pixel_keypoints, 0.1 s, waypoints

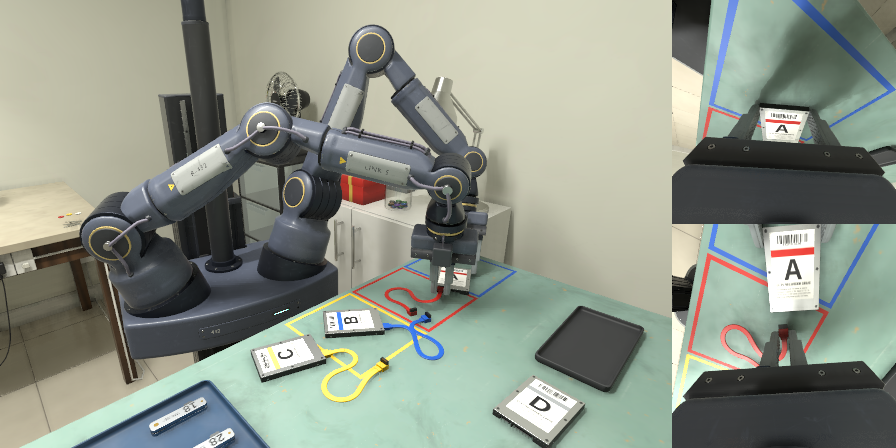R 199 119 771, 7 87 50, 95 10 -30, 13. L 259 91 884, -11 99 2, 94 11 -32, 69. Camera 1262, -1 -94 -35

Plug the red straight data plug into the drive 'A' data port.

R607511502597590499609593504 L623479500636565502598557498
